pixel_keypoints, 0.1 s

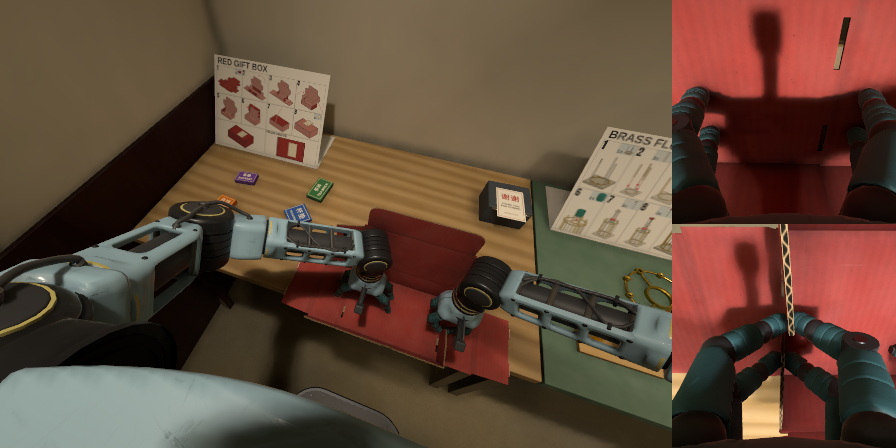R 253 227 658, 0 58 81, -94 -27 19, 0, tips 18 -3 129, 19 11 131, -19 6 128, -19 -8 129. L 73 181 730, 0 58 81, -95 -26 19, 112, tips 18 66 131, 19 -66 131, -19 -66 131, -19 66 131. Base. Head 20 54. Camera 1473, 0 -58 -81

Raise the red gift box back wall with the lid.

R618615540606645533597640533t500499500i500490496m500493498r500512495 L530575511504595508549616511t500495502i500504501m500508503r500494502 B500500500
